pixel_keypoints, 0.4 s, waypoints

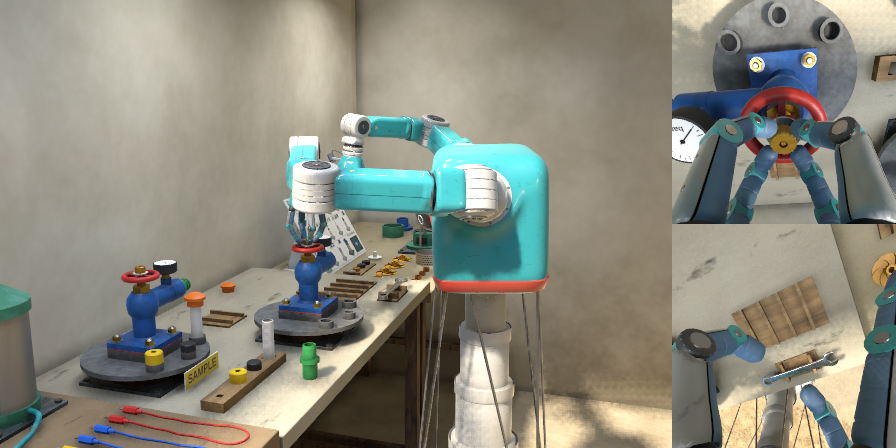R 34 -77 2170, -11 97 20, 99 11 0, 43, tips 0 -28 111, 92 0 112, 0 28 112, -96 0 108. L -70 36 1773, 2 98 19, 32 18 -93, 20, tips 0 17 122, 17 0 123, 0 -17 122, -17 0 122. Base. Camera 605, -2 -98 -19

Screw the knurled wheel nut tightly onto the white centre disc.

R515400500502458500520461500t500500500i504500496m500500500r500500500 L470448500480522506461520494t500500500i500500500m500499500r499500500 B500500500
